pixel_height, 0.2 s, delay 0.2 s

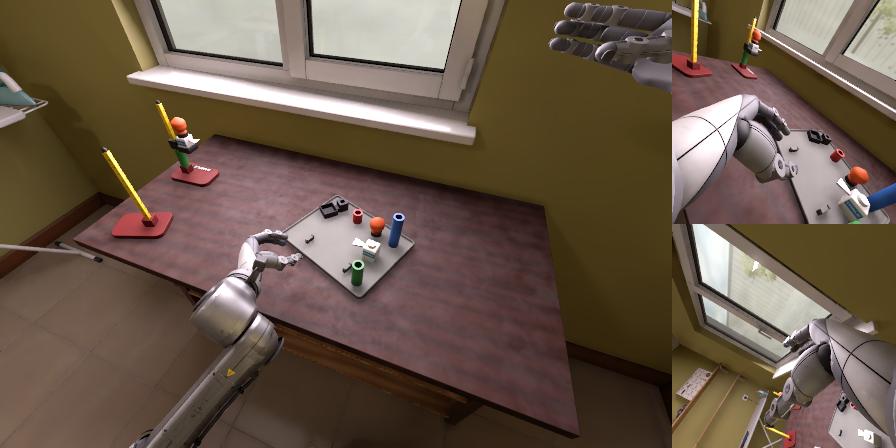R 282 81 377, -97 -8 21, 21 2 98, 104, tips 9 -10 133, 25 112 135, 7 113 135, -11 113 131. L -107 511 422, 66 50 57, 65 0 -76, 45, tips 14 -20 134, 25 -81 136, 7 -81 135, -11 -43 71. Base. Camera 622, 0 72 70, 100 0 0

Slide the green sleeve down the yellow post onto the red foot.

R592029540500500500500 L328258102492523511501t500500500r500500500 B500500500
